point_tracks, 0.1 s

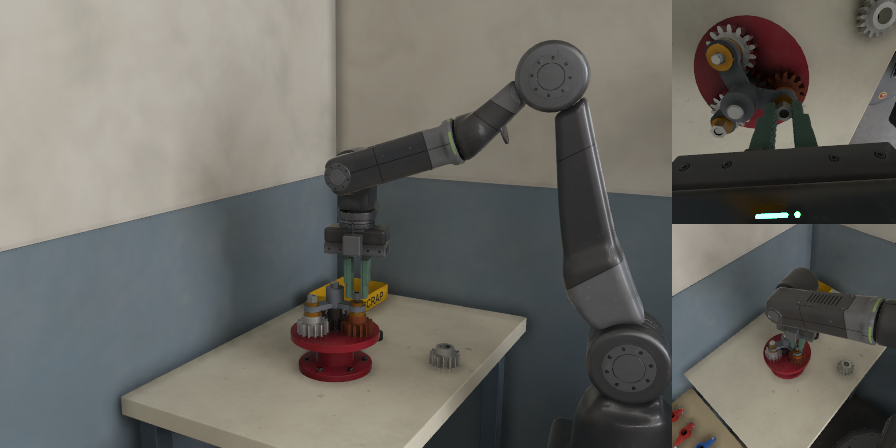R 38 122 1272, 1 98 21, 96 5 -26, 16. Base. Camera 1347, -1 -98 -21
0: (356.1, 225.8, 1.247)
1: (346.5, 289.2, 1.277)
2: (365.7, 290.7, 1.267)
base: (0.000, 0.000, 0.000)

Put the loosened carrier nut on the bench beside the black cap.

0: (355.9, 224.1, 1.247)
1: (350.7, 288.7, 1.270)
2: (361.4, 287.9, 1.274)
